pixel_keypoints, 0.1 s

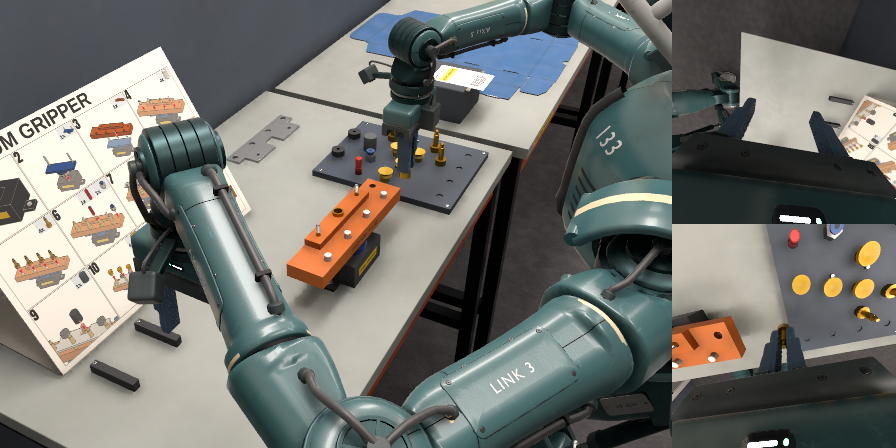R 116 -102 1182, 0 80 60, 46 -53 71, 8. L -136 112 731, -2 81 59, -88 -30 38, 76. Base. Camera 699, 0 -80 -60

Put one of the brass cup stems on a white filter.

R563305456556412461562403456 B500500500
